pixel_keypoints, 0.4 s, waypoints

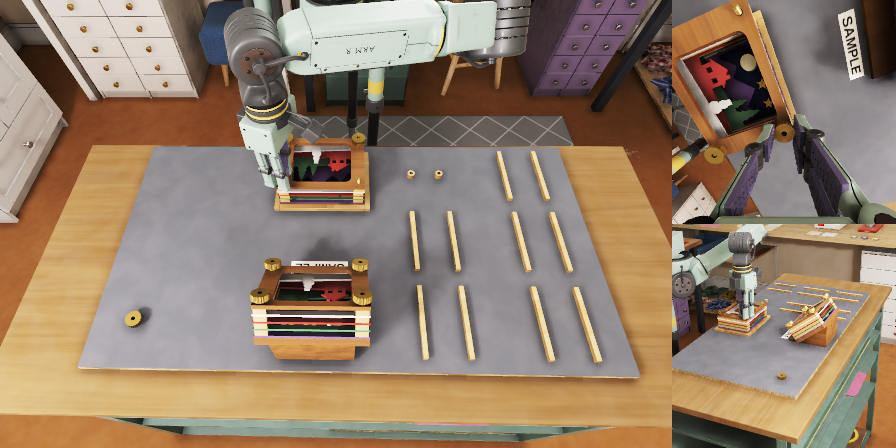R -97 -89 705, 2 53 85, -36 79 -49, 23. Base. Camera 1508, -2 -53 -85

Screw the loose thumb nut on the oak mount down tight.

R434348499454419488435427511 B500500500
